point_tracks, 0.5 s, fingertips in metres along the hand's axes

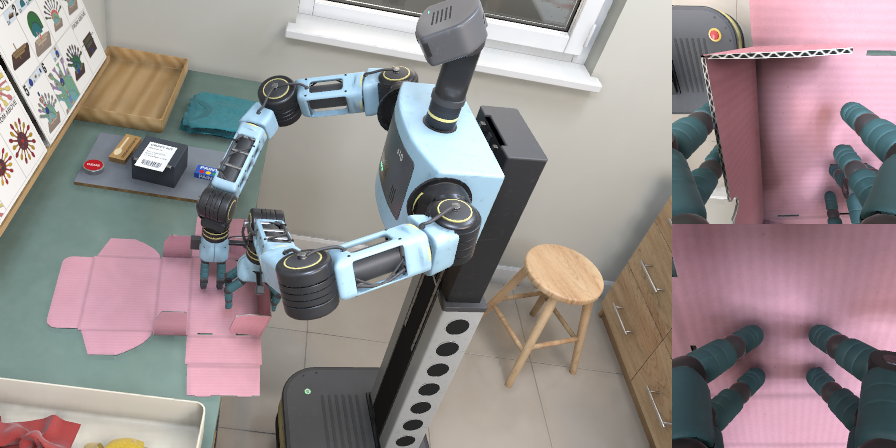R -294 124 1556, -18 75 64, 12 66 -74, 31, tips 19 -22 131, 19 25 131, -19 25 131, -19 -23 131. L -190 167 1464, -22 75 63, -97 -9 -24, 80, tips 18 48 131, 19 -48 131, -19 -48 131, -19 48 131. Base. Camera 1960, 18 -75 -64
0: (213.8, 238.3, 1.479)
1: (211.0, 267.7, 1.574)
2: (210.6, 283.2, 1.537)
3 thumb: (0.019, -0.022, 0.131)
4 index: (0.019, 0.025, 0.131)
5 middle: (-0.019, 0.025, 0.131)
6 ring: (-0.019, -0.023, 0.131)
10: (257.7, 259.6, 1.389)
11: (227.3, 296.6, 1.452)
12: (271.9, 299.3, 1.476)
13 thumb: (0.018, 0.048, 0.131)
14 index: (0.019, -0.048, 0.131)
15 middle: (-0.019, -0.048, 0.131)
16 ring: (-0.019, 0.048, 0.131)
base: (0.000, 0.000, 0.000)

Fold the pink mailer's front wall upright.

0: (213.5, 240.4, 1.486)
1: (210.9, 268.2, 1.586)
2: (210.5, 286.7, 1.540)
3 thumb: (0.019, -0.031, 0.132)
4 index: (0.019, 0.027, 0.132)
5 middle: (-0.019, 0.025, 0.132)
6 ring: (-0.019, -0.029, 0.133)
10: (240.1, 274.4, 1.412)
11: (222.6, 312.6, 1.487)
12: (265.1, 309.1, 1.497)
14 index: (0.019, -0.044, 0.131)
15 middle: (-0.019, -0.044, 0.132)
